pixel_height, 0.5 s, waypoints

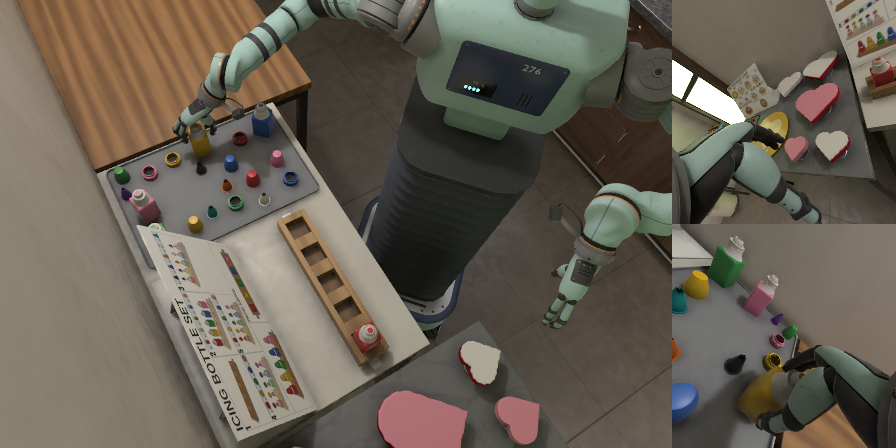R -267 1070 754, 0 100 0, -94 0 -34, 54, tips 13 6 104, 18 72 105, 3 73 105. L 459 892 299, 0 100 0, 31 0 95, 81, tips 13 10 103, 18 -89 104, 3 -90 105. Base. Camera 1137, 6 90 44, 100 -7 0

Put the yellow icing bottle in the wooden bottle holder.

R198134067500501500471t501521498i500486499m500491499 L551296245 B500500500
